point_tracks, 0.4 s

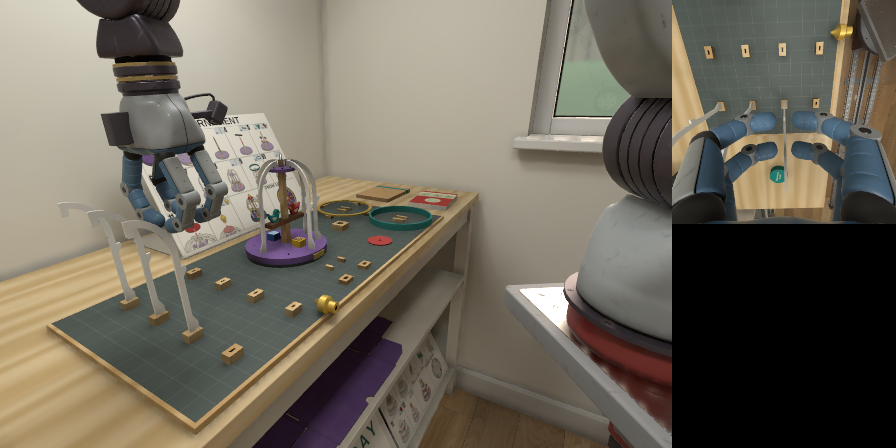R -186 2 442, 5 93 37, 83 16 -53, 14, tips 18 -15 131, 18 16 131, -18 15 130, -18 -15 130. Base. Camera 1105, -2 -95 -33
0: (156.7, 121.1, 0.398)
1: (171.3, 222.1, 0.451)
2: (188.8, 226.8, 0.433)
3: (0.018, -0.015, 0.131)
4: (0.018, 0.016, 0.131)
5: (-0.018, 0.015, 0.130)
6: (-0.018, -0.015, 0.130)
base: (0.000, 0.000, 0.000)

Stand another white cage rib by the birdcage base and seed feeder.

0: (159.4, 138.7, 0.404)
1: (176.2, 237.2, 0.454)
2: (187.7, 240.6, 0.442)
3: (0.018, -0.009, 0.131)
4: (0.018, 0.009, 0.131)
5: (-0.018, 0.009, 0.131)
6: (-0.018, -0.009, 0.131)
